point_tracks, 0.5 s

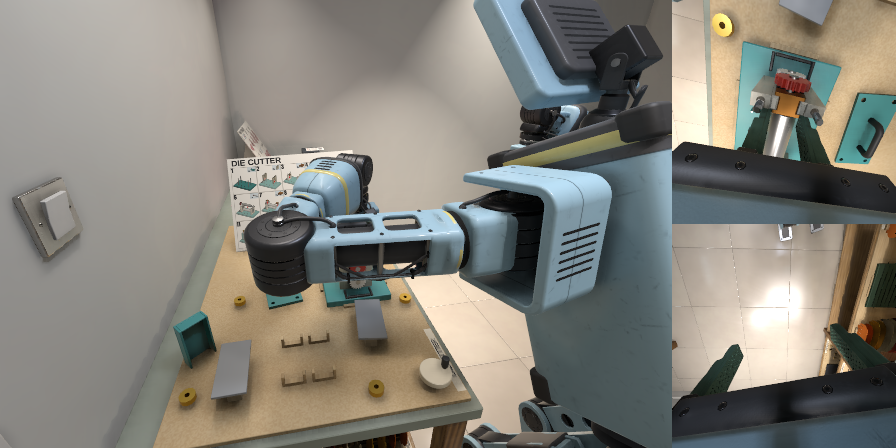R 553 -114 931, 3 90 43, -92 19 -34, 110. L 44 69 778, 3 90 44, -99 10 -13, 33. Base. Camera 1359, -3 -90 -43
0: (530.9, 143.7, 0.879)
1: (536.5, 181.3, 0.953)
2: (505.1, 187.9, 0.909)
10: (352.4, 206.2, 0.726)
11: (342.2, 252.0, 0.774)
12: (363.1, 249.7, 0.781)
base: (0.000, 0.000, 0.000)

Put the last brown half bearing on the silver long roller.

0: (530.9, 143.7, 0.879)
1: (536.5, 181.3, 0.953)
2: (505.0, 187.9, 0.909)
10: (352.5, 206.1, 0.726)
11: (339.4, 252.3, 0.774)
12: (365.9, 249.4, 0.782)
